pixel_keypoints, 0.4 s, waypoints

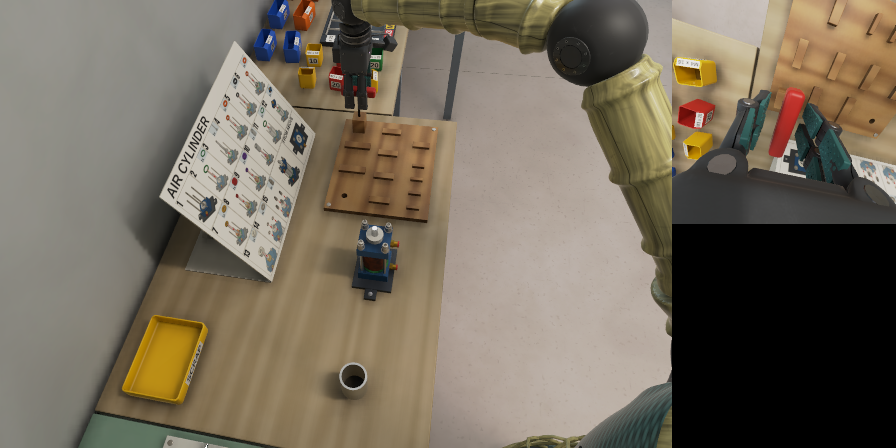R 51 -299 1166, 7 56 82, -19 82 -54, 45. Base. Camera 921, -7 -56 -83

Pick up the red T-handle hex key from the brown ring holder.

R520238500522299490521310509 B500500500
